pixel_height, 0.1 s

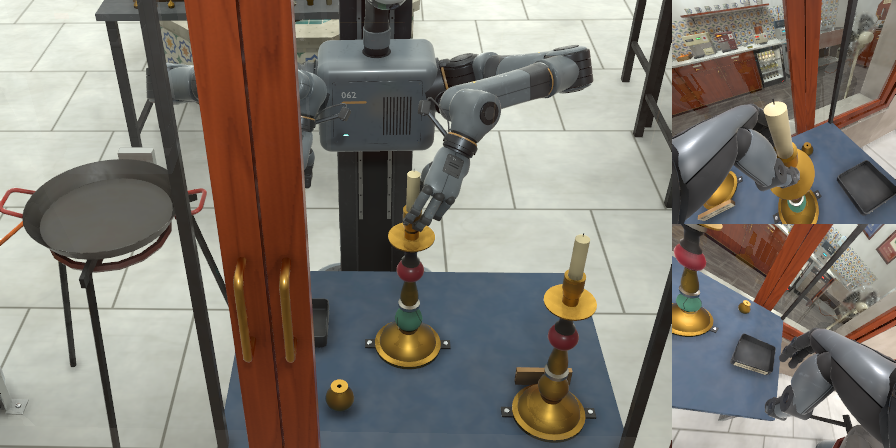R -106 1065 1481, 0 100 0, -34 0 -94, 60, tips 17 8 123, 27 85 125, 6 85 124, -13 40 67. L 121 956 1258, -46 89 6, 13 0 99, 40, tips 16 -19 124, 26 -75 125, 6 -75 125, -13 -41 66. Base. Camera 1314, -2 61 79, 100 3 0

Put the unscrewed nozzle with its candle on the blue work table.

R299191249500500500501t500500500i500500500m500500500r500500500 L412212357500545500501t500500500i500500500m500500500r500500501 B500500500
